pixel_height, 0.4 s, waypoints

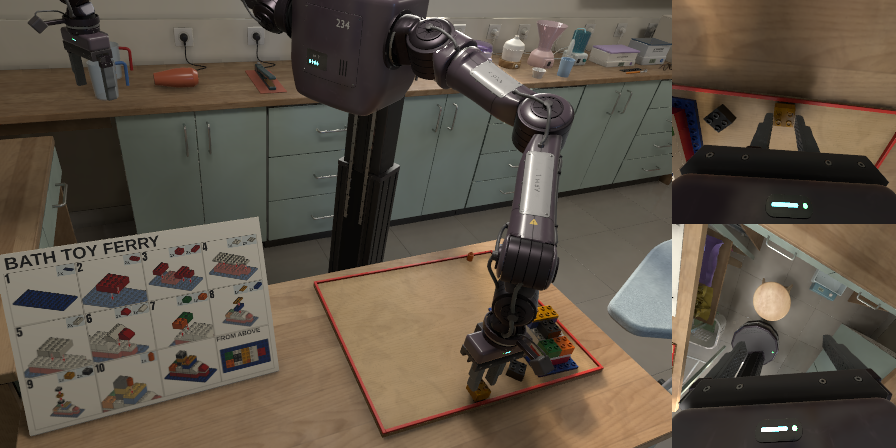R -510 417 1069, 0 100 0, -80 0 61, 110. L 334 731 568, 0 100 1, -93 0 -37, 31. Base. Camera 779, 5 57 82, 100 -8 0

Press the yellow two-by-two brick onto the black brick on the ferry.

R094086362500500500500 L481382040500499500488 B500500500
